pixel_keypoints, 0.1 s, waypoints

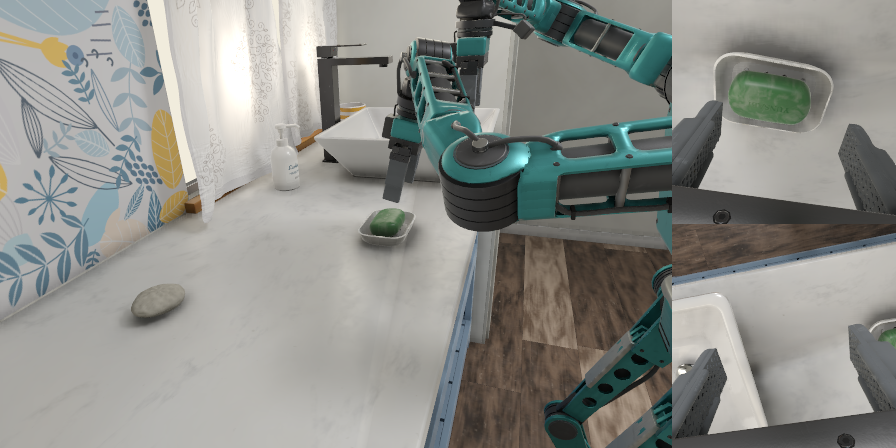R 264 -236 873, 6 91 41, -37 40 -84, 94. L 112 -70 782, -14 87 48, -37 40 -84, 90. Camera 371, -6 -91 -41

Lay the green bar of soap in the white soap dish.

R636221499 L599324447573446445589414456
